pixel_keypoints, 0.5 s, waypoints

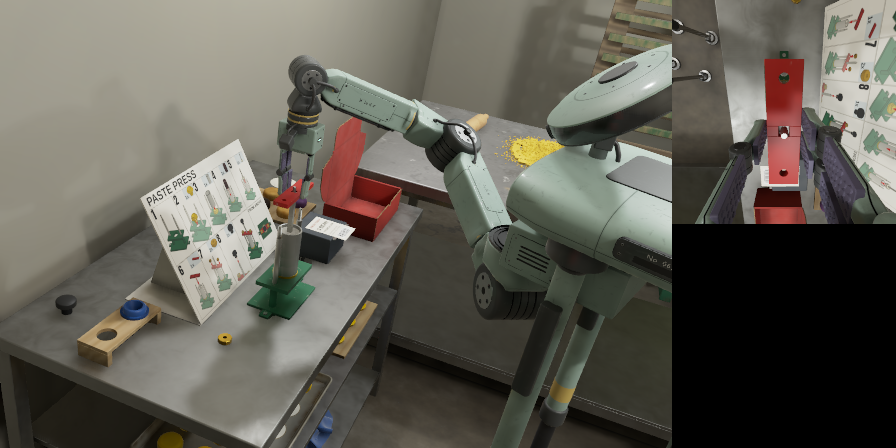R -89 -79 1387, -14 88 46, -92 -28 27, 34. Base. Camera 1654, 13 -88 -46

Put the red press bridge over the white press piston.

R462385509465466509448458507 B500500500
